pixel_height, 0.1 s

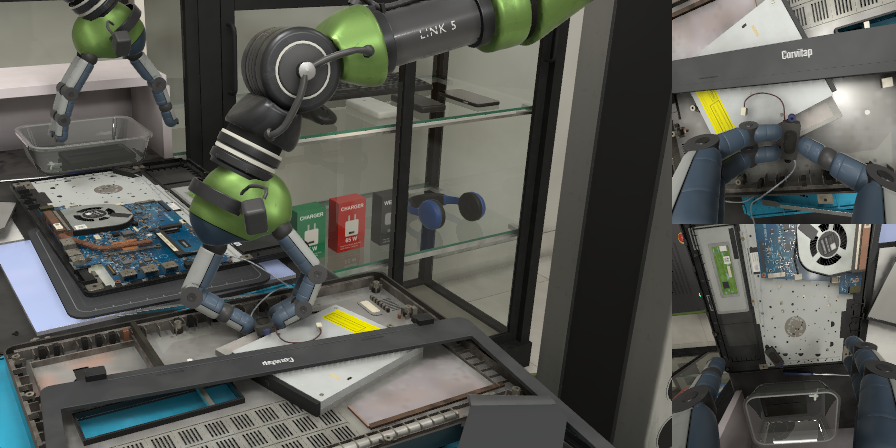R -281 279 1056, 0 100 0, -86 0 -51, 126, tips 0 -75 146, 12 74 147, -12 74 147. L -50 366 667, 24 95 -20, -95 20 -22, 14, tips 0 21 129, 12 -10 130, -12 -10 130. Camera 378, 1 37 93, 100 -3 0

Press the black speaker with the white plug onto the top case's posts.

R115121099 L270326013500500500497t500498499i500501499m500501499
